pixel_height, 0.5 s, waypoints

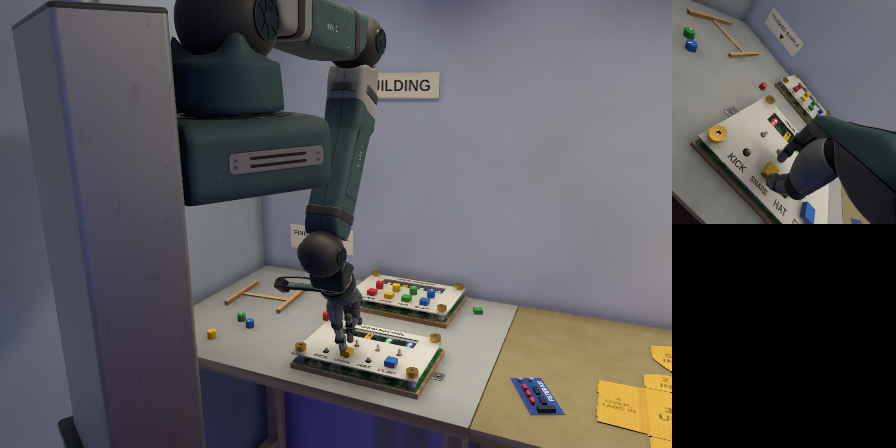R 14 483 946, 6 100 -3, 38 0 93, 11, tips 16 29 124, 16 65 126, 7 44 69. Base. Camera 550, 0 26 97, 100 1 0

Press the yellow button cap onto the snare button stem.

R351337065503511506489t501510498i501489497m499500504
